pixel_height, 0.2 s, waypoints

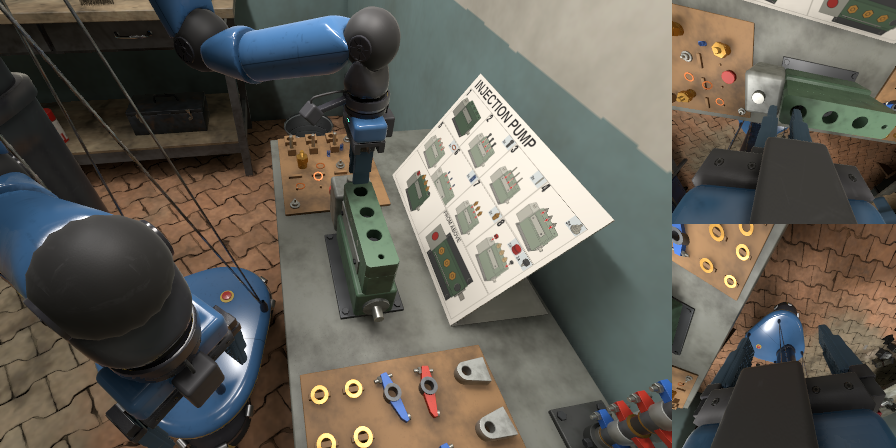R -136 409 123, 0 100 0, -56 0 -83, 94. L 53 403 494, 0 100 0, 17 0 -98, 21. Base. Camera 590, 2 74 67, 100 -3 0

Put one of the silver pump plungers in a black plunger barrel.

R199389182499500500500 L353158180500501500500 B500500500
